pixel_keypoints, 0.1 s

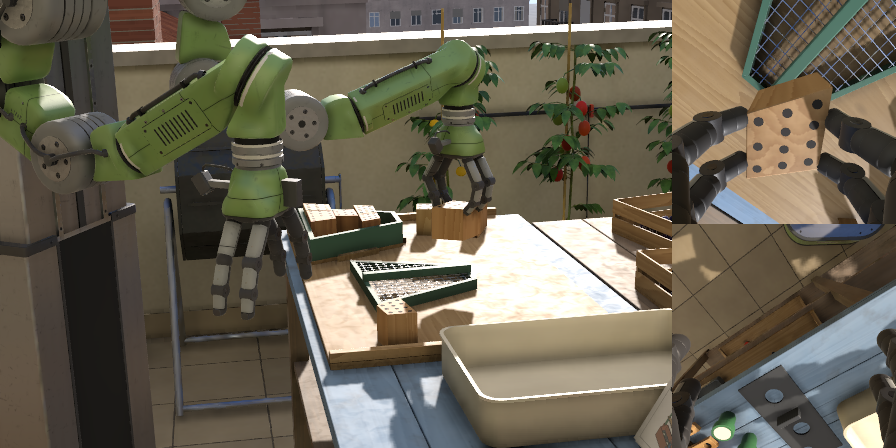R -86 75 1173, 3 96 27, 42 -26 87, 126, tips 18 -74 147, 18 74 147, -18 74 147, -18 -74 147. L 225 -37 1793, 3 96 26, -77 -14 62, 49, tips 18 34 146, 18 -31 146, -18 -33 146, -18 32 146. Base. Camera 613, -3 -96 -27

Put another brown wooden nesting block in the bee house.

R423447500398620500456564500 L597366531585457526611461536t500483496i500526492m500525493r500475493 B500500500
